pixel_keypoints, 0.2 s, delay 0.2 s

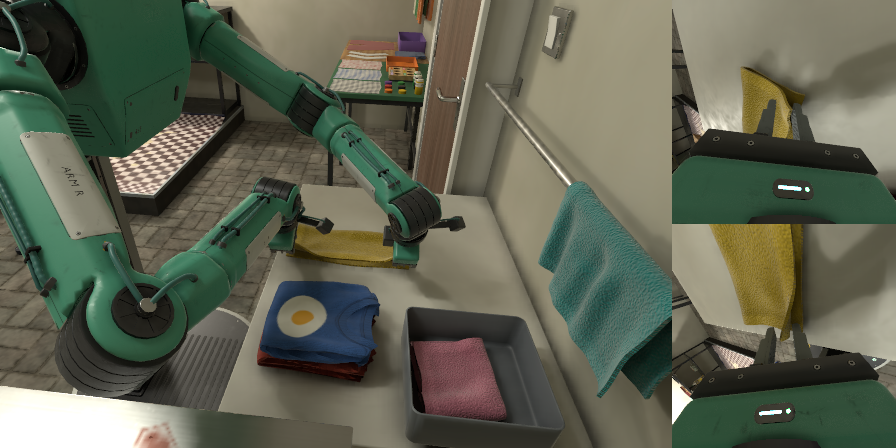R -103 42 913, 3 42 91, -11 90 -41, 24. L 143 66 883, 3 42 91, -10 91 -41, 24. Base. Camera 571, 3 -83 -55

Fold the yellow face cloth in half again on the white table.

R447487499456515496452540492 L570507500563559493563533497 B500500500
